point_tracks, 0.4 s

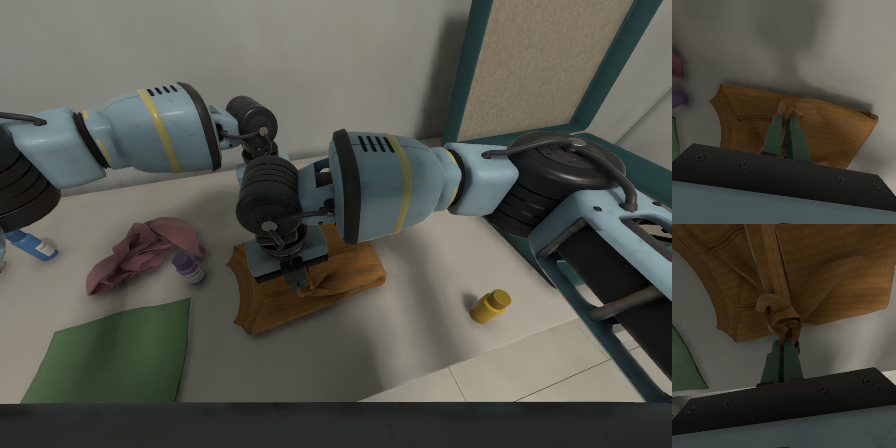R -71 106 413, 1 66 75, 93 -28 23, 3. L -150 -43 552, 0 66 75, 93 -27 24, 8. Base. Head 0 49. Camera 501, 0 -66 -75
0: (284.6, 241.7, 0.323)
1: (290.2, 282.9, 0.410)
2: (302.6, 278.7, 0.416)
10: (262.6, 163.8, 0.462)
11: (279.9, 204.2, 0.555)
12: (268.6, 207.1, 0.549)
base: (0.000, 0.000, 0.000)
head: (-0.001, 0.850)

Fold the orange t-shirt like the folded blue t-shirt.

0: (269.6, 260.9, 0.342)
1: (278.2, 296.3, 0.429)
2: (289.7, 292.2, 0.434)
10: (251.6, 181.6, 0.478)
11: (270.1, 217.9, 0.572)
12: (259.1, 221.0, 0.565)
head: (-0.001, 0.852)
